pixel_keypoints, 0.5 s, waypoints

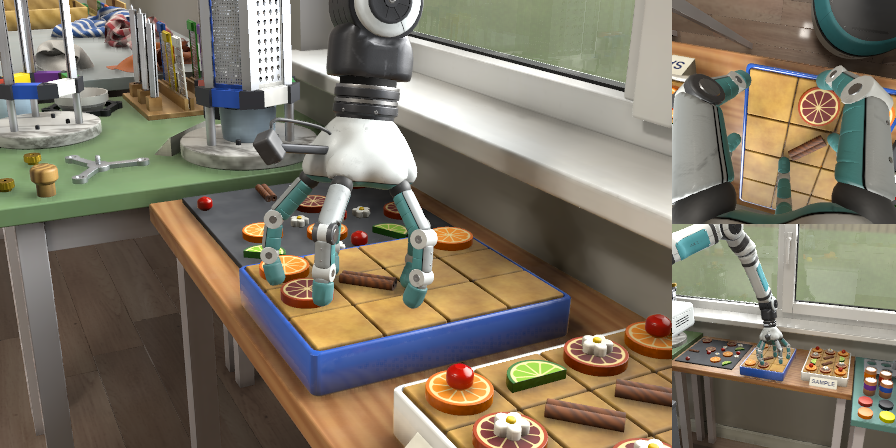R 13 50 788, -9 99 13, 35 -9 93, 124, tips 0 -70 147, 66 -21 147, 41 57 147, -41 57 147, -66 -21 147. Base. Camera 400, -1 -94 -35

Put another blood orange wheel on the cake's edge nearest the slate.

R524362500484570497536538503t500500500i500500500m500500500r500500500l500500500 B500500501
